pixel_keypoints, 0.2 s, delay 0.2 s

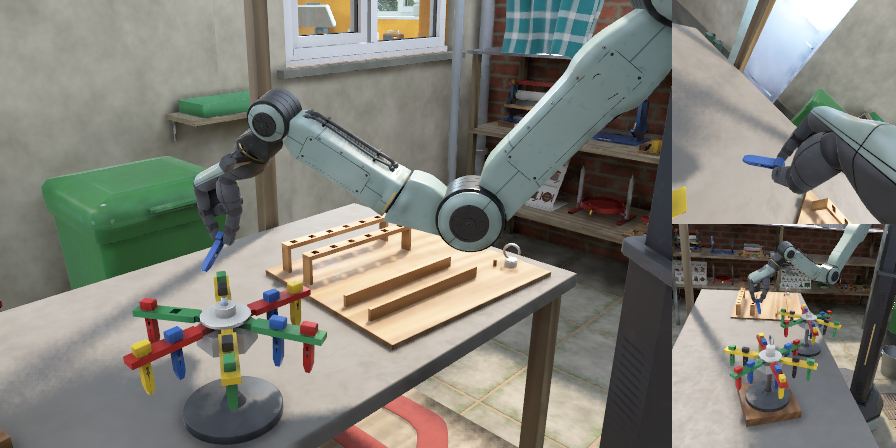R -207 17 1109, 0 92 39, -80 -24 55, 2, tips 20 40 149, 22 69 150, 8 54 76, -14 52 67. Base. Camera 582, -2 -94 -34

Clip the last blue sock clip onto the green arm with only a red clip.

R370410447383505464375503458t502510498i501491497m500500500r500500500 B500500500
